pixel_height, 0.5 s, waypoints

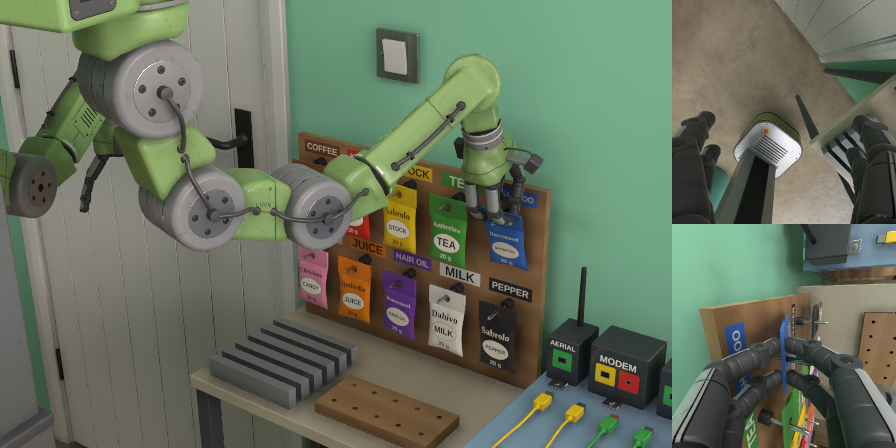R 237 678 1546, 23 93 30, -57 38 -73, 0, tips 18 -8 146, 18 7 146, -18 8 146, -18 -7 146. L -397 745 1801, 0 100 0, 99 0 11, 126, tips 18 74 147, 18 -74 147, -18 -74 147, -18 74 147. Base. Camera 1011, -1 41 91, 100 3 0

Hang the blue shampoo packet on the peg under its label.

R500211333500500500505t500498500i500502500m500504500r500497501 L126198266500500500500 B500500500
